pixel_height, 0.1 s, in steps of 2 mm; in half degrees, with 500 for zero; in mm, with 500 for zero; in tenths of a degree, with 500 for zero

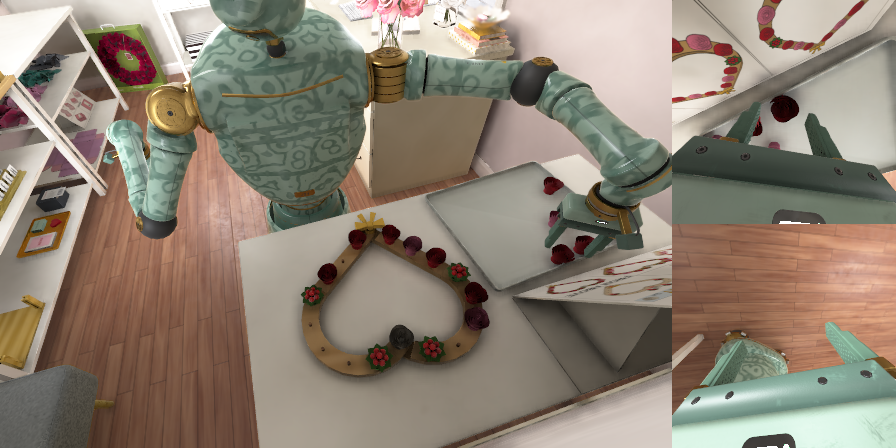R -657 700 808, -9 98 16, -50 -19 85, 110. L 447 558 379, 0 100 1, -93 -1 37, 63. Base. Camera 1398, -5 77 64, 100 6 0

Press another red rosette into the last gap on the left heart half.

R157179349 L563251409 B500500500
